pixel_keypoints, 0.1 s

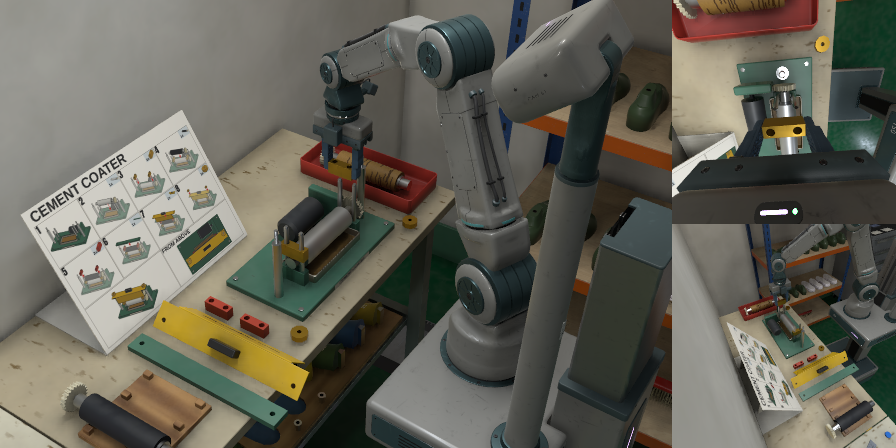R 13 -114 1790, 0 79 62, 84 34 -43, 56. Base. Camera 1208, 1 -78 -62

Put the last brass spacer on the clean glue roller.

R511339507496407506525423508 B500500500
